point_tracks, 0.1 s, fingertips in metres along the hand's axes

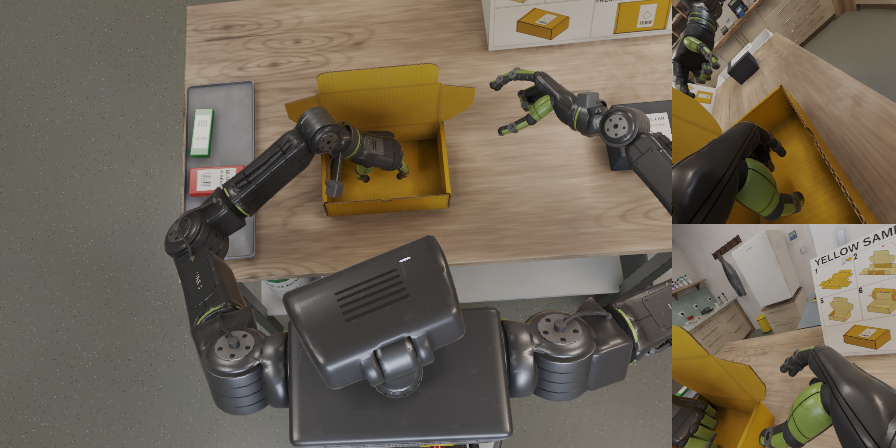R 303 -215 1275, -81 23 54, -5 -94 33, 78, tips 15 -1 124, 23 91 125, 6 94 125, -10 40 66, -22 39 59. L 93 -95 1379, 9 31 95, -100 7 7, 34, tips 16 -13 125, 15 -80 126, 6 -43 74, -10 -40 66, -21 -39 59. Base. Camera 2179, -10 -32 -94
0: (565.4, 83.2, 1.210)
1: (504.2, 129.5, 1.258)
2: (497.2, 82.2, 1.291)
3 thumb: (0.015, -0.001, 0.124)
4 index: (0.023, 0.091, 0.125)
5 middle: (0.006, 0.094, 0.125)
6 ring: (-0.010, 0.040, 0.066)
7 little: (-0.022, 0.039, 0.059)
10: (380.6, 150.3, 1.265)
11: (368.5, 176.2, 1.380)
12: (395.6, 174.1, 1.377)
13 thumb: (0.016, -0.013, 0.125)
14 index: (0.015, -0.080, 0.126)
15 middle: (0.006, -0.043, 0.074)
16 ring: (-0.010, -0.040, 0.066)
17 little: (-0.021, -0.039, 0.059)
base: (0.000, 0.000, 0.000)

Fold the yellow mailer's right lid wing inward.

0: (560.2, 74.1, 1.226)
1: (499.5, 117.4, 1.276)
2: (493.6, 76.2, 1.305)
3 thumb: (0.015, 0.005, 0.124)
4 index: (0.023, 0.086, 0.125)
5 middle: (0.006, 0.089, 0.125)
7 little: (-0.021, 0.039, 0.059)
10: (381.1, 151.9, 1.272)
11: (369.0, 177.6, 1.387)
12: (395.9, 175.5, 1.384)
